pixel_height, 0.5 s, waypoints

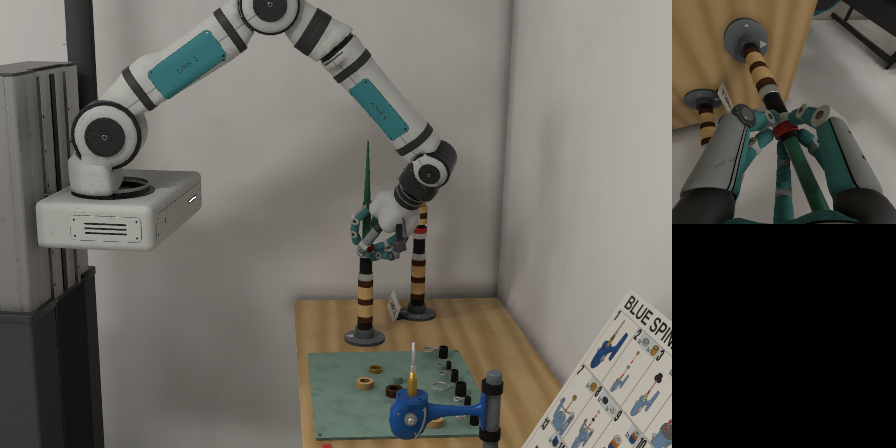R 71 485 1729, -44 75 49, -51 -66 56, 30, tips 0 -22 147, 21 -7 147, 14 20 147, -14 18 147, -20 -6 147. Camera 681, 0 25 97, 100 -1 0

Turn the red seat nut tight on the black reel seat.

R368245195500500500482t500510494i485504492m491485490r511486491l515506492
